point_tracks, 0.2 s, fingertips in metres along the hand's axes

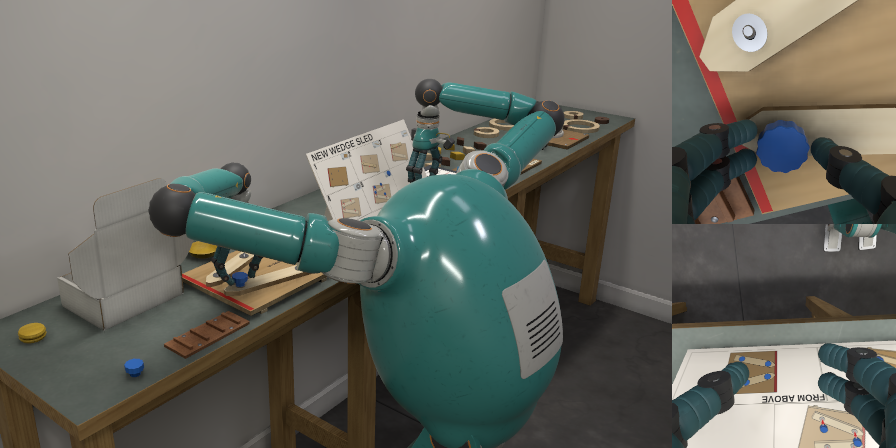R 238 -119 2022, 0 92 40, -64 31 -70, 49, tips 0 -34 146, 12 32 147, -12 32 147. L -222 116 1749, 1 92 40, 87 -20 44, 38, tips 0 28 146, 12 -27 147, -12 -27 147. Base. Camera 865, 0 -92 -40
0: (426.1, 135.3, 1.974)
1: (431.3, 175.2, 2.046)
2: (416.8, 182.0, 1.998)
3 thumb: (0.000, -0.034, 0.146)
4 index: (0.012, 0.032, 0.147)
5 middle: (-0.012, 0.032, 0.147)
10: (236.0, 225.8, 1.701)
11: (250.6, 270.6, 1.761)
12: (227.3, 276.3, 1.736)
13 thumb: (0.000, 0.028, 0.146)
14 index: (0.012, -0.027, 0.147)
15 middle: (-0.012, -0.027, 0.147)
base: (0.000, 0.000, 0.000)

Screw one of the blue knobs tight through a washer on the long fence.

0: (426.1, 135.2, 1.974)
1: (431.3, 175.1, 2.046)
2: (416.7, 182.0, 1.998)
3 thumb: (0.000, -0.033, 0.146)
4 index: (0.012, 0.033, 0.147)
5 middle: (-0.012, 0.033, 0.147)
10: (235.6, 225.7, 1.702)
11: (246.6, 268.5, 1.771)
12: (230.7, 278.2, 1.727)
14 index: (0.012, -0.026, 0.147)
